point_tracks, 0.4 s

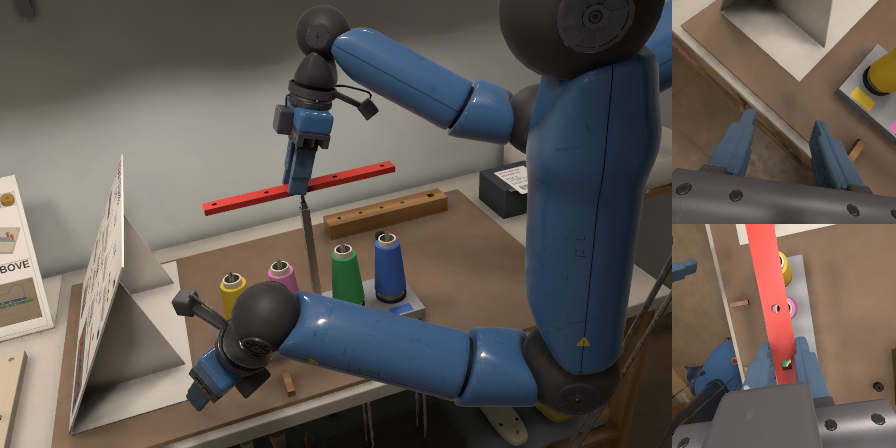R -63 -64 911, -20 89 41, -30 -46 84, 23. L -164 217 805, -40 52 75, 62 -45 64, 54. Base. Camera 694, -10 -86 -51
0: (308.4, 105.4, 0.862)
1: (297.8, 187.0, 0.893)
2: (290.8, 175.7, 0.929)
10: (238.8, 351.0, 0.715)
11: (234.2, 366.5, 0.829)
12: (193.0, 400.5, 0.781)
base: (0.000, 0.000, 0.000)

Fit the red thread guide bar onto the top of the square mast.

0: (308.7, 113.9, 0.868)
1: (296.2, 191.4, 0.909)
2: (293.0, 186.0, 0.926)
10: (238.8, 351.2, 0.714)
11: (234.1, 366.7, 0.828)
12: (192.9, 400.8, 0.781)
